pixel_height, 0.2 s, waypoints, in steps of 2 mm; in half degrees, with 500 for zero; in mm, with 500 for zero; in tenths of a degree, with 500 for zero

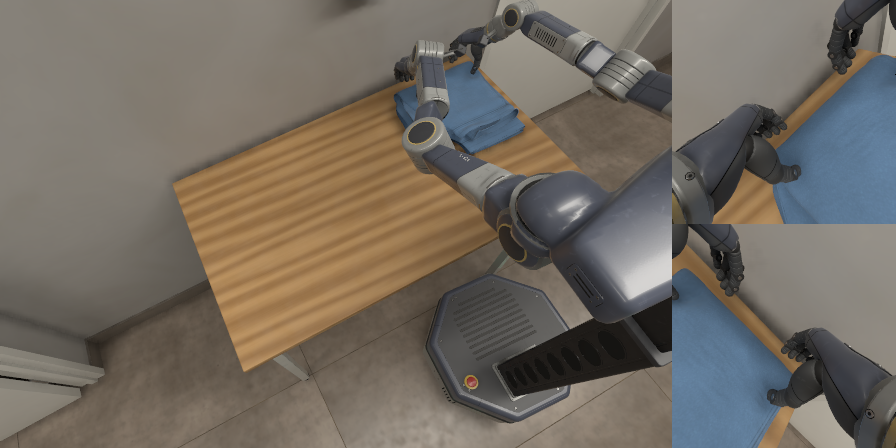R 334 927 1015, -2 100 -5, -68 2 74, 62, tips 15 8 124, 21 86 125, 4 85 125, -13 86 122, -28 88 109. L 176 926 935, 5 100 -1, 24 -2 -97, 62, tips 15 -8 124, 21 -85 126, 4 -85 126, -13 -86 122, -27 -88 109. Base. Camera 1794, -6 89 45, 100 7 0

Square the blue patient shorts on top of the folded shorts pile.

R463061439501500500500t500500500i500501500m500500500r500500500l500500500 L414082439501500500499t500499500i500499500m500500500r500500500l500500500 B500500500
